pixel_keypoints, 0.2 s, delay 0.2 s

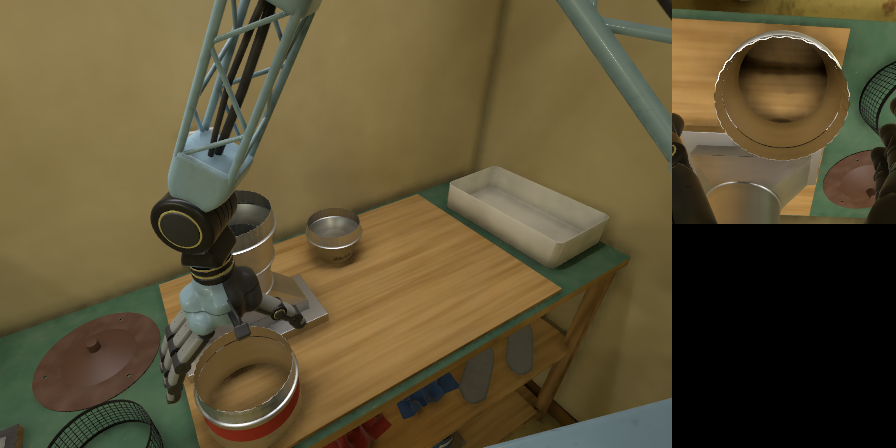R -164 212 642, 5 82 57, -87 31 -38, 152, tips 0 -111 163, 30 109 166, 0 109 166, -30 109 166. Camera 709, -4 -82 -57

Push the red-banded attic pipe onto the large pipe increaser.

R390620518t500501500i500500500m500500501r500500500
